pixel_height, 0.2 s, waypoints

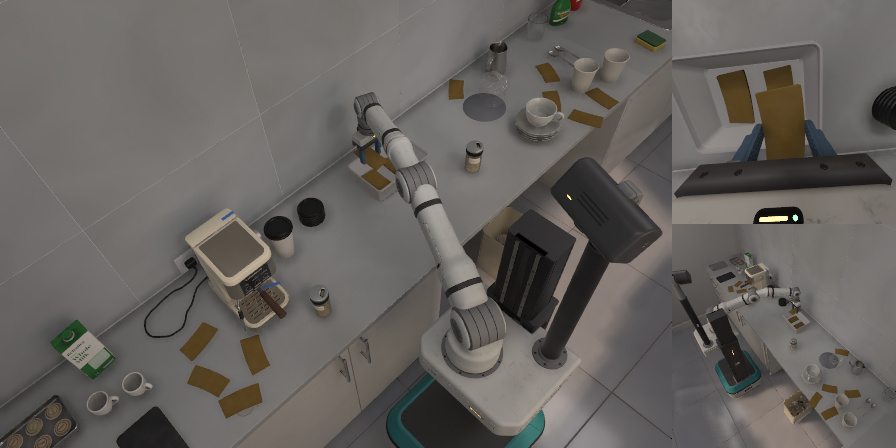R -29 1406 1341, -1 100 -1, -77 -1 -64, 58. Base. Camera 1534, -8 80 60, 99 11 0

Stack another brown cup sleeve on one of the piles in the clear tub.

R371156120500500500490 B500500500
